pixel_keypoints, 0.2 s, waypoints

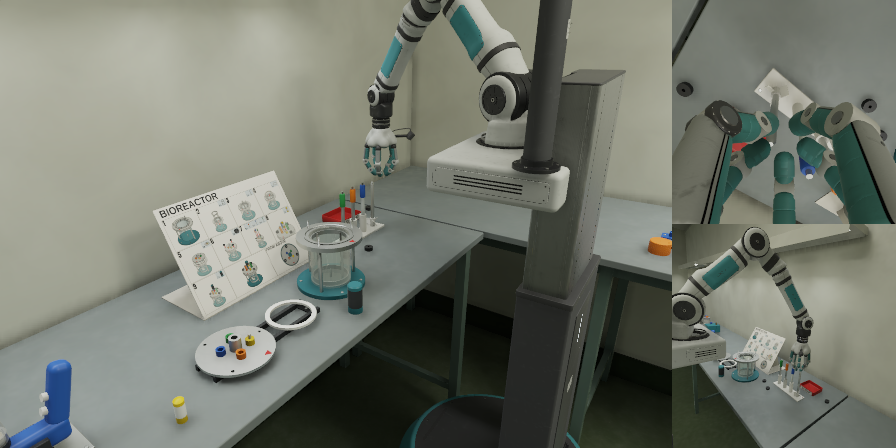R 153 -179 1630, 4 92 38, -79 26 -56, 24, tips 0 -21 146, 19 -6 145, 11 15 145, -11 16 145, -19 -6 145. Base. Camera 673, -4 -92 -38

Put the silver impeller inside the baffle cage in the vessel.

R545366509551415511539420507t500498501i503499501m502503501r498503501l497499501 B500500500
